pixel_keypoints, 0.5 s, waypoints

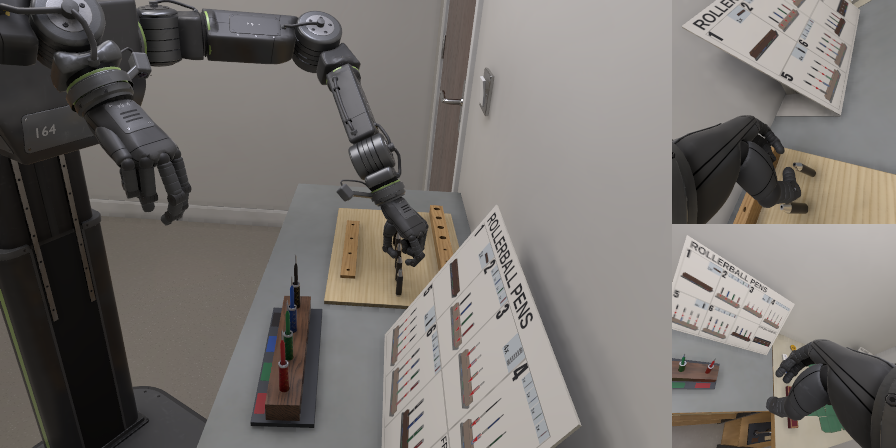R -193 -18 603, -2 89 46, 81 29 -51, 26, tips 13 20 105, 20 58 106, 5 59 105, -9 34 55, -18 32 50. L 121 70 1019, -3 88 47, -71 -35 61, 12, tips 14 -22 90, 14 -56 92, 5 -37 62, -8 -34 55, -18 -33 50. Base. Camera 616, 2 -89 -46

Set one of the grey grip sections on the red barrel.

R307310501311465499335480503t500500500r500500501l500500500 L569499521555577521572589518t500501500i500500500m500500499r500500500l500500500 B500500500
